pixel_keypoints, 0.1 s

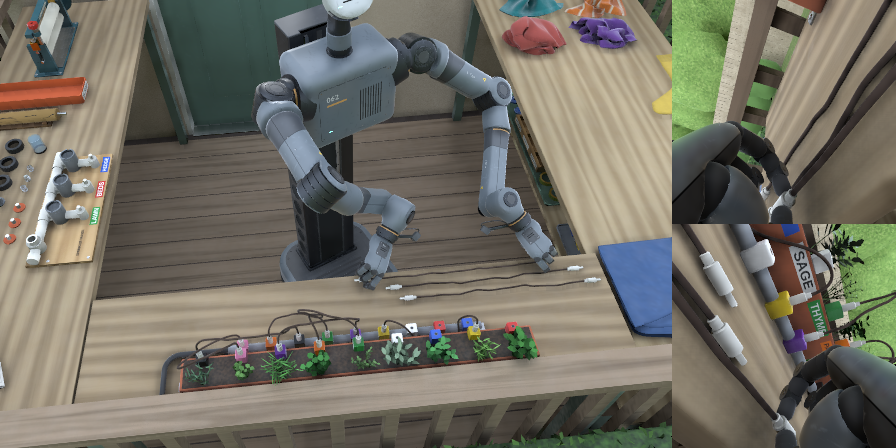R 74 158 1629, -54 60 59, -10 65 -76, 0, tips 17 35 107, 25 58 109, 6 44 64, -14 42 57. L 597 107 1650, 60 48 64, -29 -61 73, 0, tips 17 -35 107, 25 -58 109, 6 -45 64, -14 -43 56. Base. Camera 1412, -3 -61 -80

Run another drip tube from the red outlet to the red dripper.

R550544496t501507497i499493496m500501499r500499500 L691523497707550495709554499t501493498i499507496m500500500r500500500 B500500500
